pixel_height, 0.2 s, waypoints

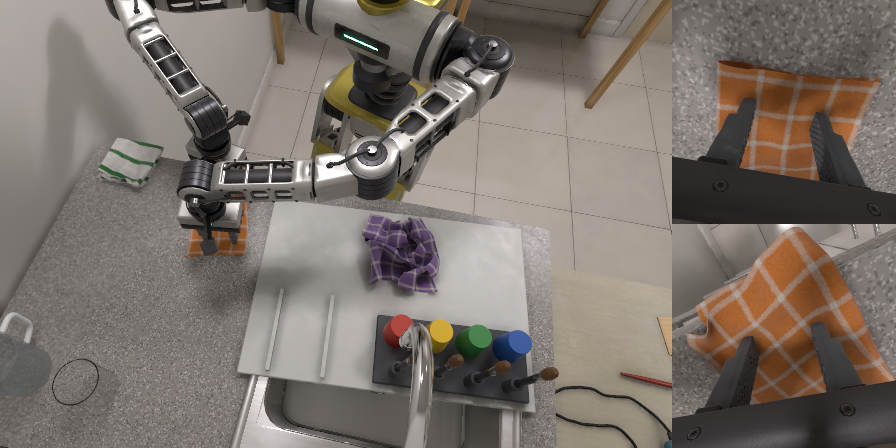R -223 827 536, -3 100 2, 92 4 -39, 46. L -216 827 394, -3 100 0, -100 -3 6, 47. Base. Camera 1011, 3 89 46, 100 -3 0

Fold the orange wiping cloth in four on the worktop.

R221178184499500499510 L217236184500500499510 B500500500
